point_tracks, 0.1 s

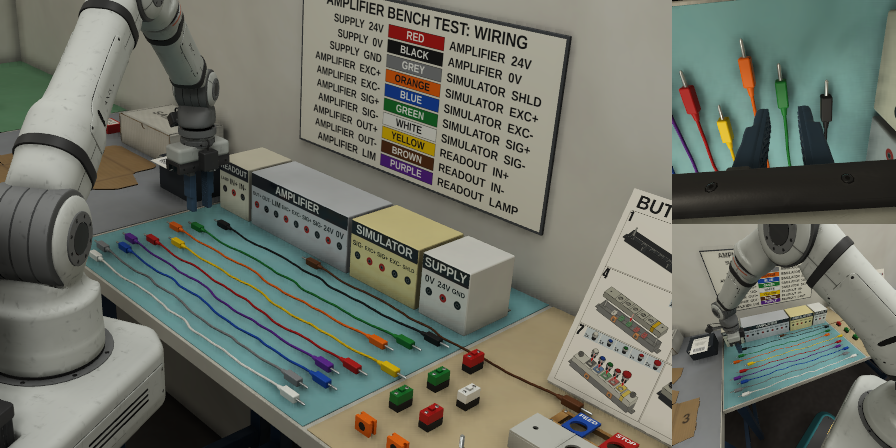R -260 -41 1688, -3 92 39, 74 -24 63, 24. Base. Camera 700, 4 -92 -40
0: (196.7, 141.4, 1.641)
1: (188.8, 204.1, 1.674)
2: (207.9, 199.0, 1.701)
base: (0.000, 0.000, 0.000)

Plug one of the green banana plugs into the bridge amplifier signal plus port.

0: (196.9, 141.9, 1.642)
1: (188.6, 204.4, 1.676)
2: (207.7, 199.3, 1.704)
